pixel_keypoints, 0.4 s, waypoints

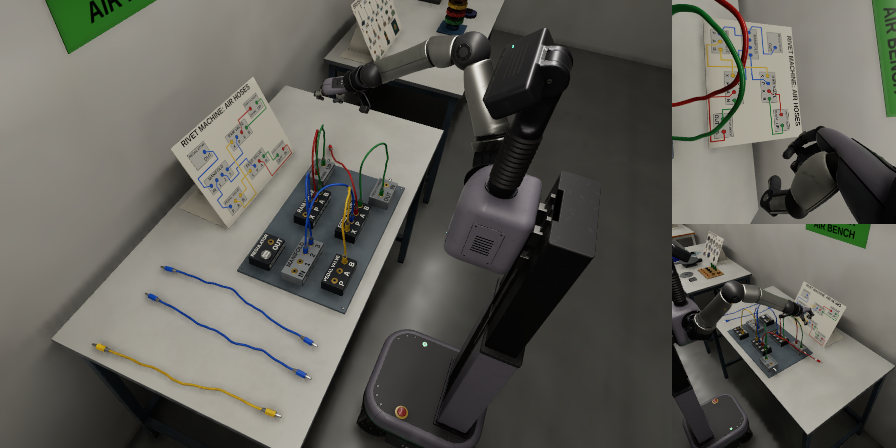R -25 -388 1455, -18 19 97, -98 -14 -15, 16, tips 14 19 91, 14 59 92, 6 36 62, -8 34 55. Base. Camera 1118, 4 -65 -76

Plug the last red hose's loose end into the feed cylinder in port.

R501290566499314561491315562t500500500i500499500m500500500r500500500 B500500500
